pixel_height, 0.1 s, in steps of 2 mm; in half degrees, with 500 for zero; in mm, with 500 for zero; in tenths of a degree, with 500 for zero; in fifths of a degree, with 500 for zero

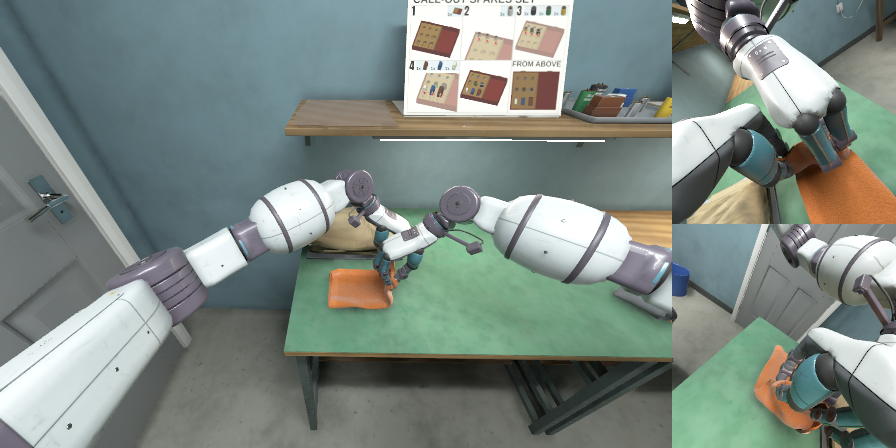R 155 524 455, -6 100 1, -100 -6 -1, 0, tips 22 49 152, 30 71 154, 6 69 153. L 159 525 540, 1 100 0, -100 1 0, 0, tips 21 -45 154, 30 -66 155, 5 -65 155. Base. Head 0 37. Camera 1402, 0 60 80, 100 0 0

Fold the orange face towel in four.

R386275442500501499499t502514495i499489496m500497499 L383253442500501500499t502479493i499515494m501508496 B500500500
